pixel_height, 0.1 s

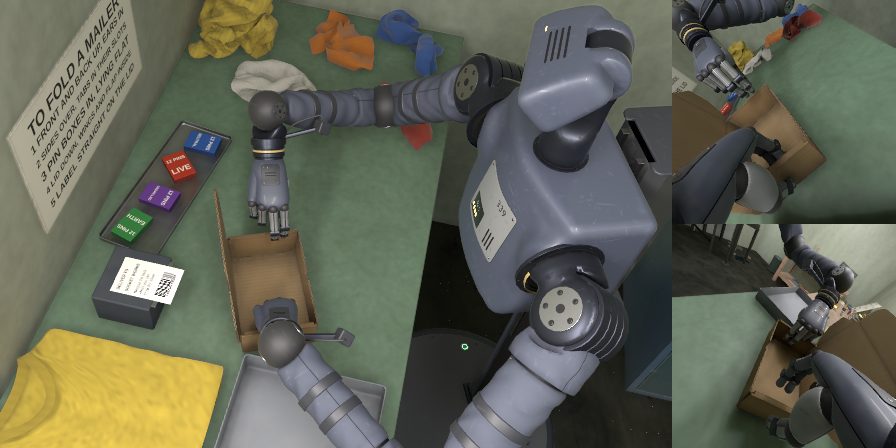R -27 1155 858, 1 100 -7, 8 -7 -99, 36, tips 15 21 125, 24 72 125, 7 72 125, -10 40 66, -22 39 60. L -3 1213 641, -1 100 4, 10 4 -99, 3, tips 17 -39 122, 23 -58 124, 6 -57 123, -10 -44 56, -22 -42 51. Base. Camera 1246, 6 80 60, 100 -7 0

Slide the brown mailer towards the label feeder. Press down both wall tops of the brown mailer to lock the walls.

R277221091500500500499t500500500i500500500m500500500r500500500l500500500 L284336032500500500497t503473486i498515494m499511494r500501500l500500500 B502500517
